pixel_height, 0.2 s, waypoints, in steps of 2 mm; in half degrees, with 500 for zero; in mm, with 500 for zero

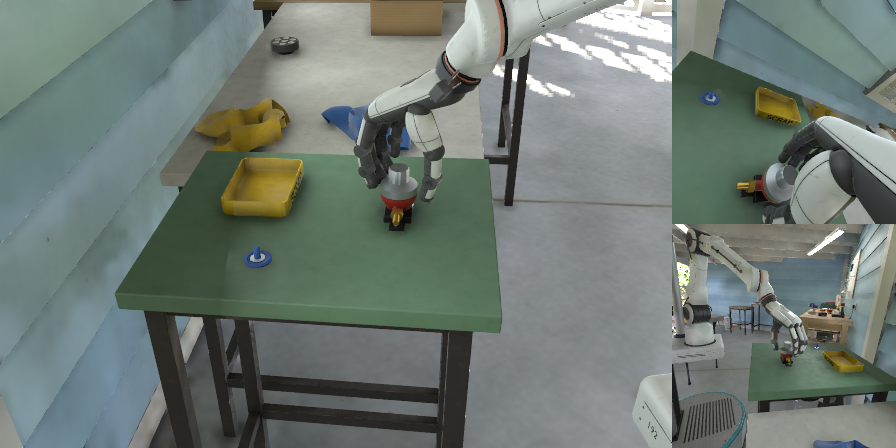R 78 541 956, 0 100 -2, -79 2 61, 72, tips 21 19 177, 30 113 179, 6 113 178, -18 114 173, -39 117 155. Camera 1458, -2 54 84, 100 4 0

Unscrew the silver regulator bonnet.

R399181459501534498500t500499500i500500500r500500500l500500500
